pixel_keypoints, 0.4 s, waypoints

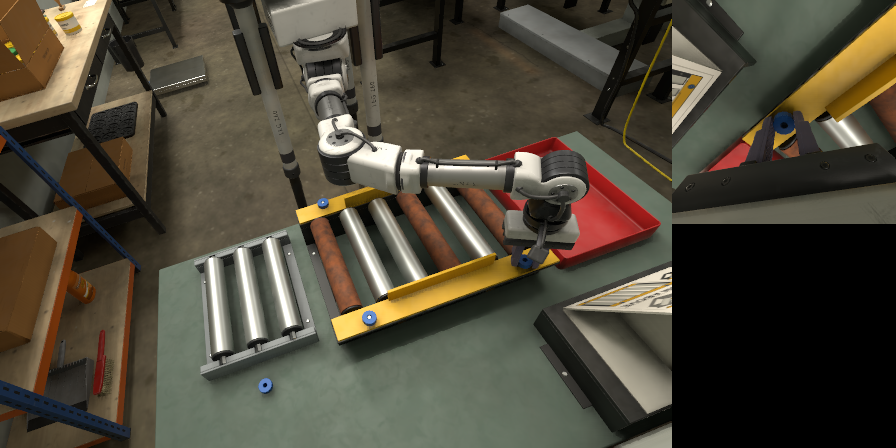R 375 71 728, 14 64 76, -97 -7 25, 26. Base. Camera 768, -15 -63 -76

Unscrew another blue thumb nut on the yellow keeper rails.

R704493501696538523678566479 B500500500
